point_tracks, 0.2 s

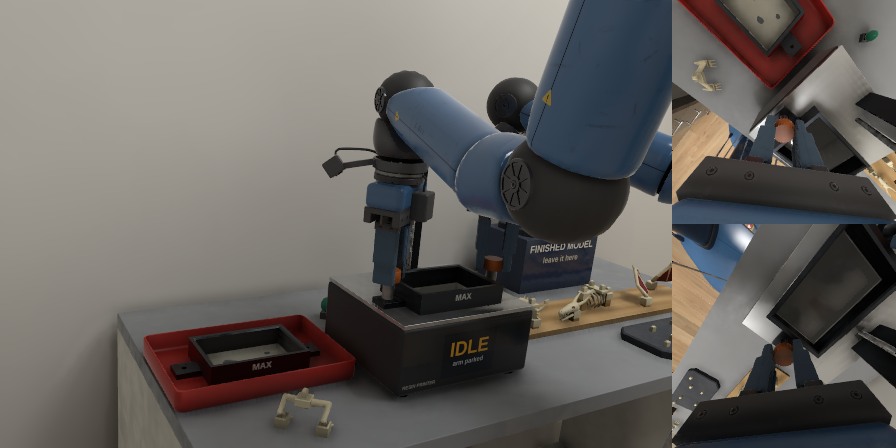R 229 53 958, -7 97 24, -98 -11 16, 26. L 71 63 873, -8 97 25, 45 -19 88, 26. Base. Camera 420, 7 -97 -24
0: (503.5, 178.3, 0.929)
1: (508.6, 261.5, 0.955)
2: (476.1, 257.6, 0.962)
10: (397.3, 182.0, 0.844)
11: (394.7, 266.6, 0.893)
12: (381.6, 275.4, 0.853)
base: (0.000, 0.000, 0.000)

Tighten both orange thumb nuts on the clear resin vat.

0: (502.4, 178.3, 0.931)
1: (497.9, 260.9, 0.955)
2: (485.0, 257.7, 0.966)
10: (398.7, 182.2, 0.844)
11: (395.8, 270.2, 0.879)
12: (384.6, 272.3, 0.867)
